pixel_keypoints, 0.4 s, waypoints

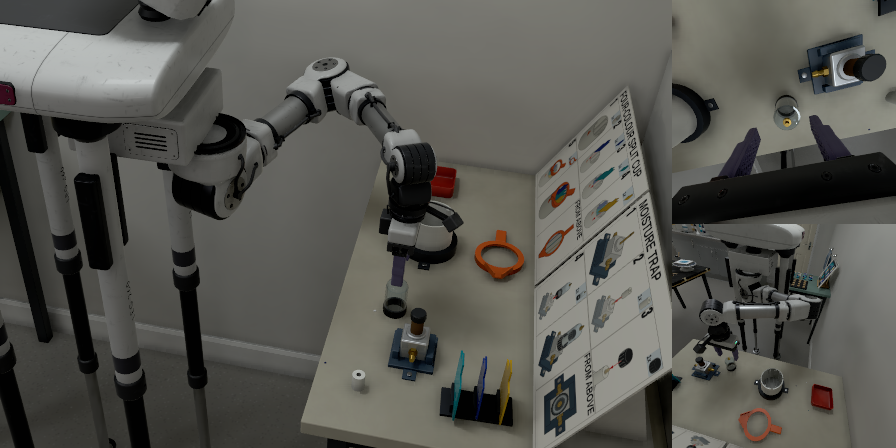R 118 78 1468, -5 80 60, -22 58 -78, 66. Base. Camera 1037, 4 -80 -59

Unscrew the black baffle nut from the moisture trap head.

R575473474589547463546563487 B500500500
